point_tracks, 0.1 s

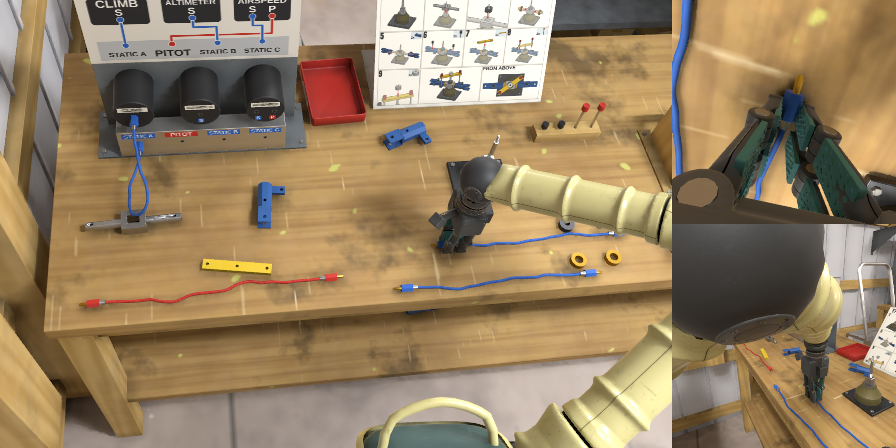R 250 37 1566, -10 52 85, -13 -85 51, 15. Camera 1354, 9 -51 -85
0: (466.7, 210.4, 1.464)
1: (454.4, 247.7, 1.557)
2: (451.0, 233.3, 1.575)

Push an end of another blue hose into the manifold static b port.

0: (465.5, 204.4, 1.441)
1: (452.3, 239.4, 1.538)
2: (450.4, 230.9, 1.548)
